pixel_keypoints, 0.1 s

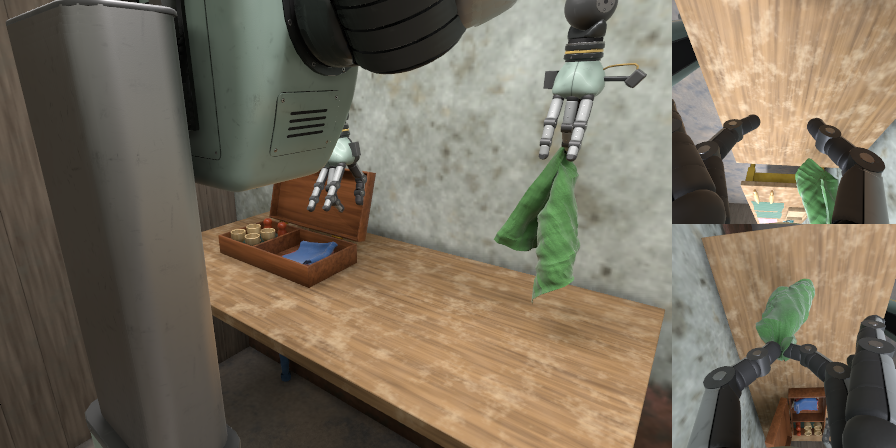R 435 -147 782, 5 94 35, -66 29 -69, 0, tips 0 -12 143, 23 84 143, 0 4 143, -23 77 145. L 32 -52 977, 19 97 17, 66 -25 71, 49, tips 0 34 145, 23 -103 129, 0 -33 146, -23 -101 131. Base. Camera 520, -2 -95 -32

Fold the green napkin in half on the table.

R727269492720371495717373495t500517492i500503497m500480488r500500500 L501398509523468508502478503t500500500i500500500m500500500r500498498 B500500500
